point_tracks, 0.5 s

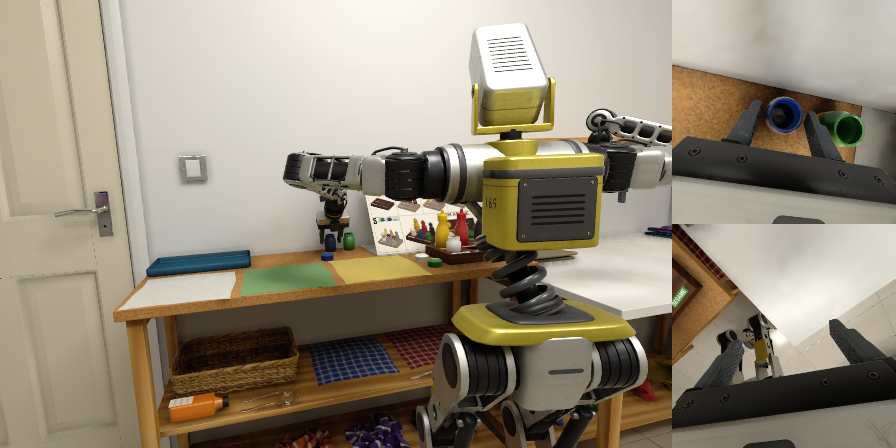R 720 -70 1019, 4 99 15, 98 0 -22, 110. L -20 58 1366, -9 77 63, 97 -7 23, 55. Base. Camera 301, -4 -99 -15
0: (598.6, 153.6, 1.001)
1: (569.3, 198.2, 1.033)
2: (622.6, 197.2, 1.005)
10: (332.4, 213.2, 1.290)
11: (339.3, 237.8, 1.375)
12: (319.6, 239.4, 1.358)
base: (0.000, 0.000, 0.000)

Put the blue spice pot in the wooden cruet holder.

0: (598.6, 153.6, 1.001)
1: (569.4, 198.1, 1.033)
2: (622.6, 197.2, 1.005)
10: (332.0, 214.5, 1.294)
11: (339.1, 238.9, 1.379)
12: (319.4, 240.6, 1.362)
